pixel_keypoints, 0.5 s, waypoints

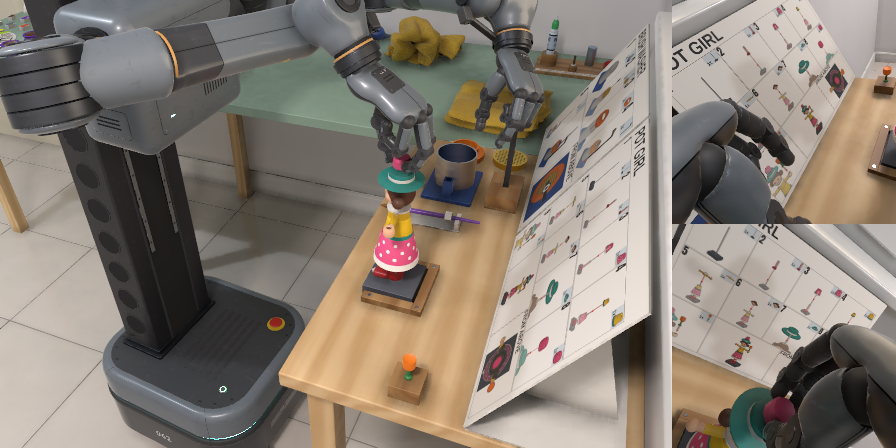R 91 -95 848, 3 80 61, 80 34 -49, 17, tips 16 32 123, 25 66 124, 6 64 124, -14 43 57. L 265 -155 1007, -32 85 43, -44 -53 72, 30, tips 17 -14 124, 26 -78 125, 6 -44 75, -13 -41 66. Base. Camera 680, -3 -80 -60

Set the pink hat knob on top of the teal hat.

R568278501562390505565407495t500500500m500500500r500500500 L688260500645352502666371498t500500500i500500500m500500500r500500500 B500500500
